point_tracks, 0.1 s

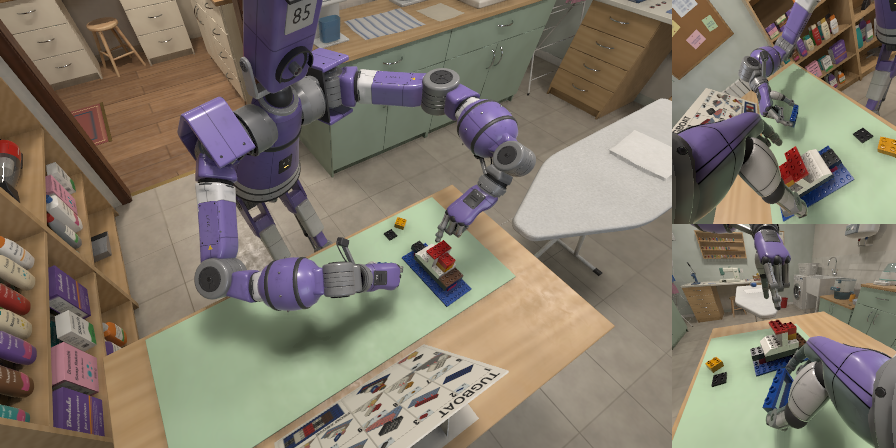R 125 122 884, 7 7 99, 100 4 -8, 38, tips 15 10 124, 15 83 125, 7 44 63, -10 43 55. L 304 14 855, 3 61 79, 84 -44 31, 60, tips 15 4 125, 15 -98 126, 6 -44 74, -10 -40 66. Base. Camera 1729, -3 -62 -79
0: (385.0, 271.6, 0.765)
1: (370.6, 267.8, 0.886)
2: (392.3, 268.9, 0.882)
3: (0.015, 0.010, 0.124)
4: (0.015, 0.083, 0.125)
5: (0.007, 0.044, 0.063)
6: (-0.010, 0.043, 0.055)
10: (464.7, 197.0, 0.760)
11: (462.9, 221.5, 0.867)
12: (440.6, 235.2, 0.842)
13: (0.015, 0.004, 0.125)
14: (0.015, -0.098, 0.126)
15: (0.006, -0.044, 0.074)
16: (-0.010, -0.040, 0.066)
base: (0.000, 0.000, 0.000)

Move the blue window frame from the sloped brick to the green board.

0: (380.1, 283.9, 0.764)
1: (371.6, 270.9, 0.885)
2: (387.5, 272.5, 0.880)
3: (0.017, 0.041, 0.119)
4: (0.018, 0.053, 0.119)
6: (-0.010, 0.042, 0.056)
10: (455.3, 203.7, 0.769)
11: (454.6, 227.1, 0.876)
12: (432.4, 240.8, 0.852)
13: (0.015, 0.003, 0.125)
14: (0.015, -0.097, 0.126)
16: (-0.010, -0.040, 0.065)
